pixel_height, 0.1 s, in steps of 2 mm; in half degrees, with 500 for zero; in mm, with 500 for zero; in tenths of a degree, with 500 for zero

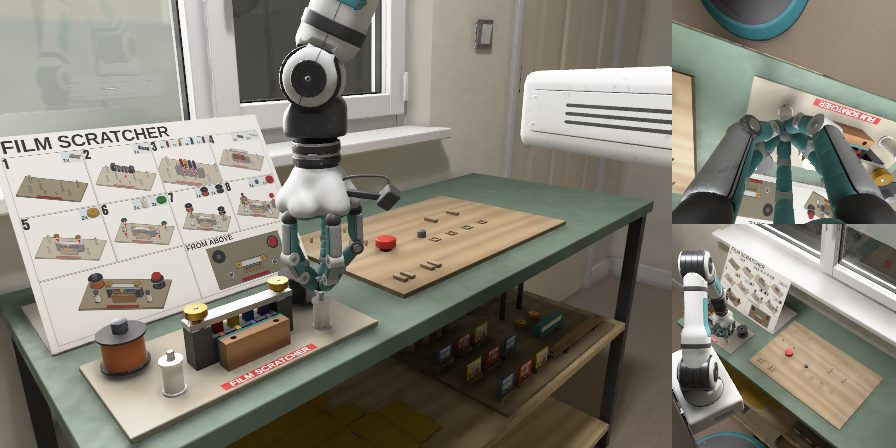R -26 261 616, 0 100 0, -100 0 -10, 12, tips 0 -14 146, 15 -5 146, 10 12 146, -8 11 146, -11 -4 146. Base. Camera 1103, -1 29 96, 100 2 0

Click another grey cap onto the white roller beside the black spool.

R320276420500500500488t500513493i483506490m488485489r512487490l516504490 B500500500
